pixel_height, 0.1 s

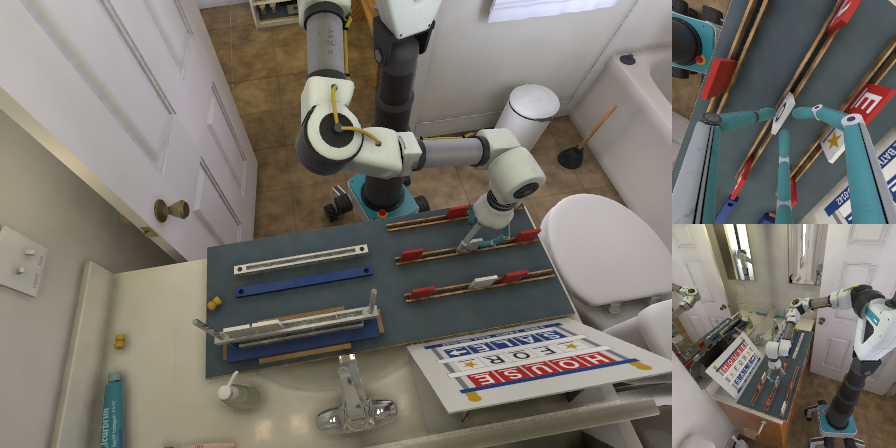R 319 862 403, 0 100 0, 16 0 -99, 27, tips 0 -20 199, 17 10 199, -17 10 199. Base. Camera 945, -4 88 47, 100 5 0

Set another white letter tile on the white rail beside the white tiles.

R470243067500500500499t500500500i500500500m500500500 B500500500
